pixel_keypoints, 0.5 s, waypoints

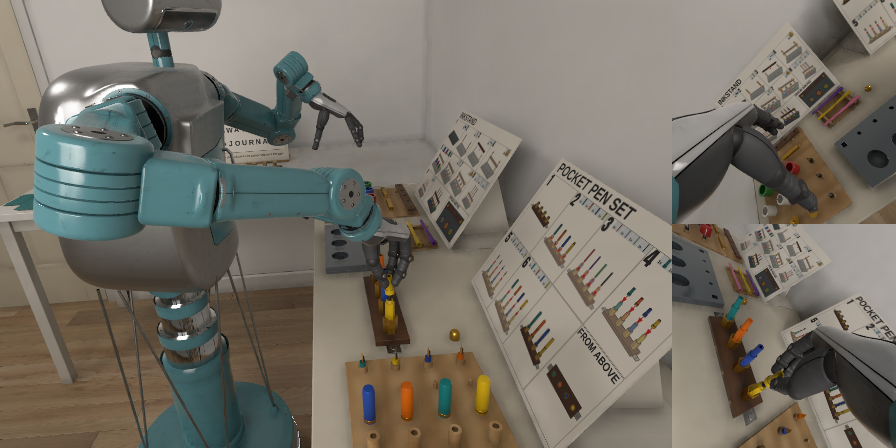R 88 91 725, 11 89 44, 78 -35 52, 2, tips 15 38 124, 24 57 125, 6 53 126. L 4 -214 1158, 7 91 40, -100 7 0, 96, tips 15 12 123, 21 -106 124, 4 -106 125. Base. Camera 492, -7 -91 -40

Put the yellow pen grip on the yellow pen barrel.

R547492506547590508555583504t501508498i499495498m500498499 B500500500
